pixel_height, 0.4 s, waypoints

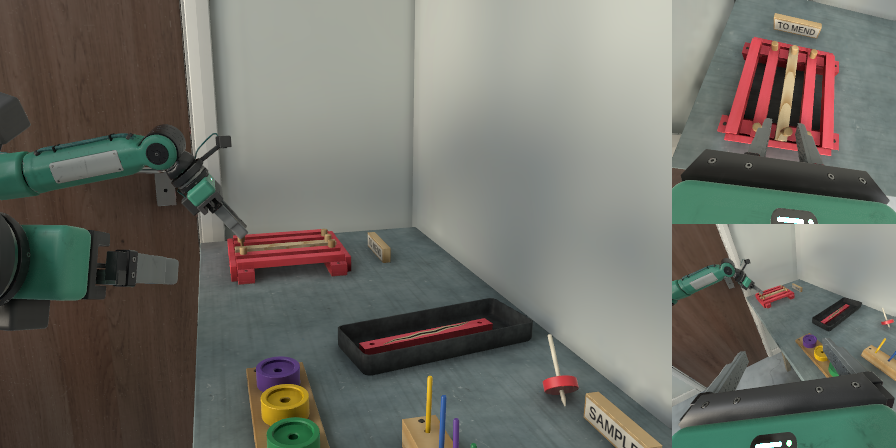R -201 165 484, 21 37 90, 98 -3 -22, 110. L -193 311 1142, 61 78 13, 20 0 -98, 36. Base. Camera 386, -1 26 97, 100 2 0

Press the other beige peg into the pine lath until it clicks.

R098268222500500500500 L238229072500500500500
